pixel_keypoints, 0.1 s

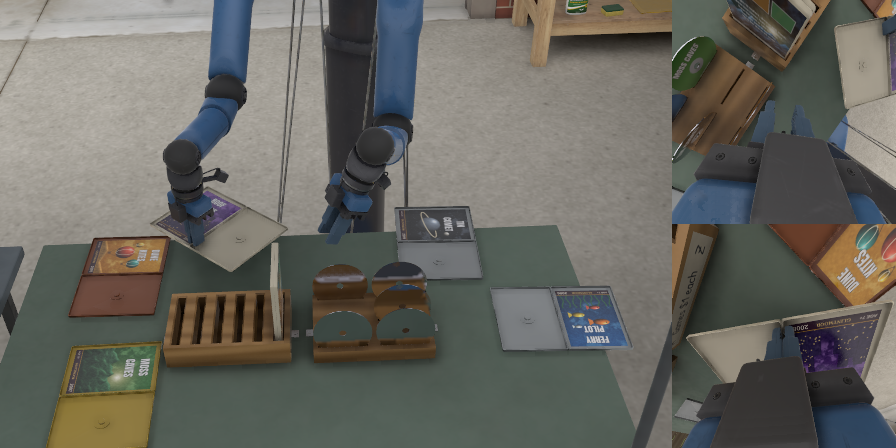R -319 31 1908, 3 78 63, -77 -38 50, 5. L -14 19 1761, -41 78 48, -45 -63 63, 27. Base. Camera 1303, -2 -78 -63

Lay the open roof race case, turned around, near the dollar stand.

R367462501376526503370523500 L531455494502511496509533494 B500500500
